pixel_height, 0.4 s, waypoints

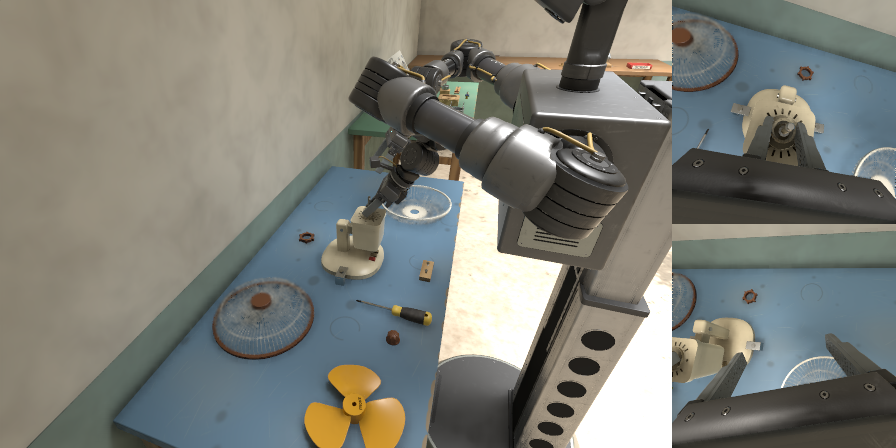R 125 494 1127, -55 84 3, 5 0 100, 110. L 76 536 896, -58 79 20, 31 0 95, 31. Base. Camera 728, -2 55 84, 100 3 0

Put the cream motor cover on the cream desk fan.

R377175184 L368208192500500500490 B500500500
